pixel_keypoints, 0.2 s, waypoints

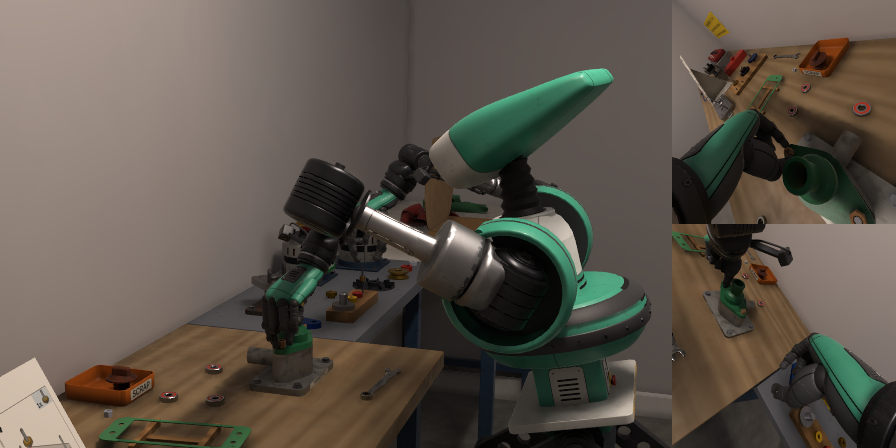R 63 64 1913, -1 99 15, -98 2 -21, 14, tips 15 26 124, 16 67 125, 7 43 74, -10 40 66, -21 39 60. L -95 204 1664, -3 98 18, 69 -11 71, 4, tips 14 -33 124, 16 -61 125, 6 -43 72, -9 -40 64, -22 -39 58. Base. Camera 575, 1 -99 -17

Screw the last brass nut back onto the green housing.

R530458500t500499500i500500500r500500500l500500500 L446572500450669498441671502t502489497i501508498m500499498r499500497l501499497 B500500500
